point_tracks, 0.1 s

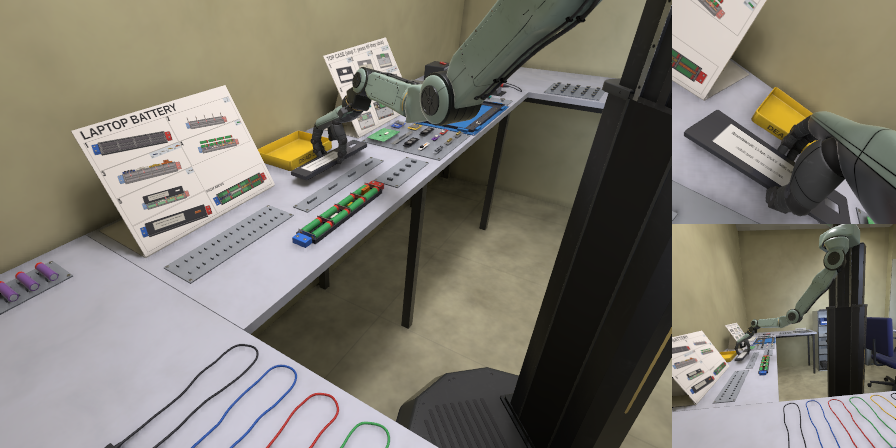R -17 -211 1325, 2 85 53, -77 -33 55, 52, tips 19 20 149, 31 91 150, 8 91 149, -13 49 71. Base. Camera 1334, -2 -84 -54
0: (328.6, 115.4, 1.262)
1: (338.7, 156.9, 1.306)
2: (320.6, 151.1, 1.345)
3: (0.019, 0.020, 0.149)
4: (0.031, 0.091, 0.150)
5: (0.008, 0.091, 0.149)
6: (-0.013, 0.049, 0.071)
base: (0.000, 0.000, 0.000)

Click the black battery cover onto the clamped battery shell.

0: (329.6, 114.9, 1.229)
1: (338.1, 156.8, 1.277)
2: (323.1, 152.1, 1.308)
3: (0.021, 0.041, 0.145)
4: (0.030, 0.080, 0.148)
5: (0.008, 0.081, 0.147)
6: (-0.013, 0.050, 0.069)
